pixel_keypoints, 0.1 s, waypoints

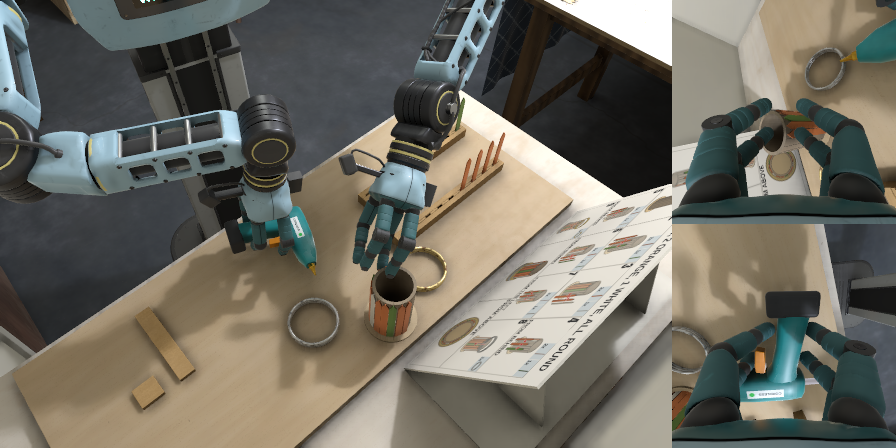R -112 12 850, -12 57 81, -35 -79 50, 30, tips 19 -17 131, 19 29 131, -19 26 131, -19 -38 131. L 54 50 744, -31 95 6, -20 -12 97, 24, tips 19 20 131, 19 -20 131, -19 -20 131, -19 20 131. Base. Camera 777, -3 -57 -82

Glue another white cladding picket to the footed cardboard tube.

R429437499430522504424496495t500505498i502493499m502492498r501507499 L566408491534530487542537498t500497500i500503500m500504500r500496500 B500500500
